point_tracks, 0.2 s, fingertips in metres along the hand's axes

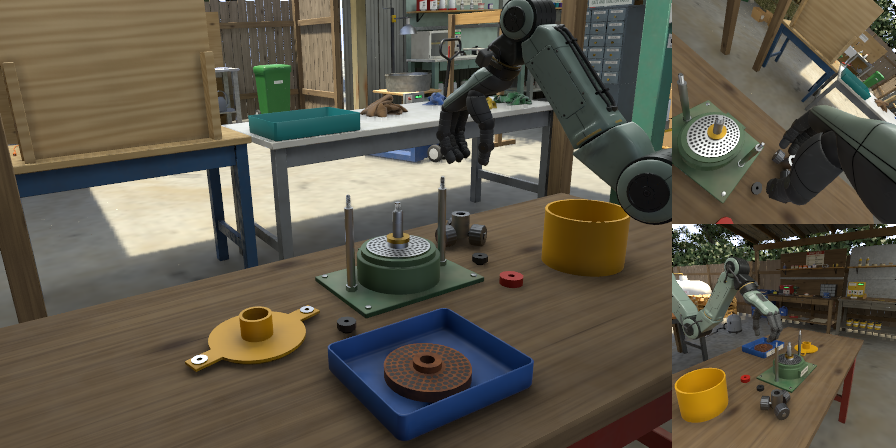R 251 -132 1065, 9 97 24, -57 -15 81, 54, tips 19 19 149, 27 93 150, 5 92 150, -17 93 145. Camera 459, -4 -95 -32
0: (464.2, 89.5, 1.036)
1: (481.7, 154.8, 1.035)
2: (452.0, 153.0, 1.095)
3 thumb: (0.019, 0.019, 0.149)
4 index: (0.027, 0.093, 0.150)
5 middle: (0.005, 0.092, 0.150)
6 ring: (-0.017, 0.093, 0.145)

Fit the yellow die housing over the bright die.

0: (483.8, 95.5, 1.060)
1: (503.4, 158.5, 1.055)
2: (473.0, 158.1, 1.116)
3 thumb: (0.019, 0.018, 0.149)
6 ring: (-0.017, 0.092, 0.145)
